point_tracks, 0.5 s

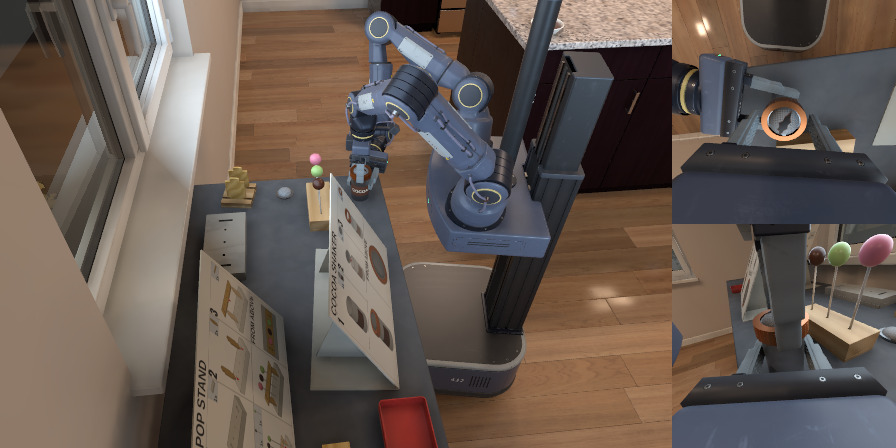R 72 -122 1586, -30 77 -57, -95 -21 22, 53. L 73 -156 1556, 0 72 69, -11 69 -72, 70. Base. Camera 1058, 0 -72 -69
0: (369.8, 153.7, 1.653)
1: (371.1, 184.2, 1.578)
2: (347.4, 179.4, 1.594)
10: (361.5, 134.8, 1.473)
11: (359.0, 179.0, 1.523)
12: (361.3, 160.0, 1.588)
base: (0.000, 0.000, 0.000)

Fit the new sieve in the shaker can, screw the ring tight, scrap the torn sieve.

0: (369.8, 153.9, 1.654)
1: (369.4, 184.2, 1.580)
2: (349.0, 180.1, 1.594)
10: (361.8, 135.0, 1.473)
11: (359.7, 174.1, 1.541)
12: (360.8, 165.1, 1.571)
base: (0.000, 0.000, -0.001)
